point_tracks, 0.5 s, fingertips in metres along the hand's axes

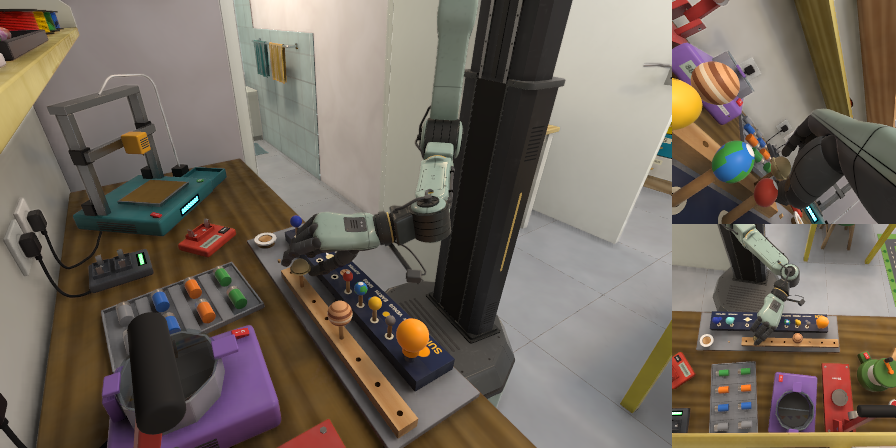R -67 81 718, -66 52 55, -75 -36 -56, 28, tips 19 24 149, 20 89 150, 8 52 89, -13 48 79. Camera 520, -2 -86 -51
0: (341.6, 233.8, 0.653)
1: (310.6, 267.7, 0.732)
2: (291.3, 260.6, 0.705)
3 thumb: (0.019, 0.024, 0.149)
4 index: (0.020, 0.089, 0.150)
5 middle: (0.008, 0.052, 0.089)
6 ring: (-0.013, 0.048, 0.079)

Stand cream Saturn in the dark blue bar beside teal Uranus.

0: (341.7, 233.8, 0.652)
1: (308.0, 266.8, 0.728)
2: (294.3, 261.8, 0.709)
3 thumb: (0.019, 0.034, 0.149)
4 index: (0.020, 0.079, 0.150)
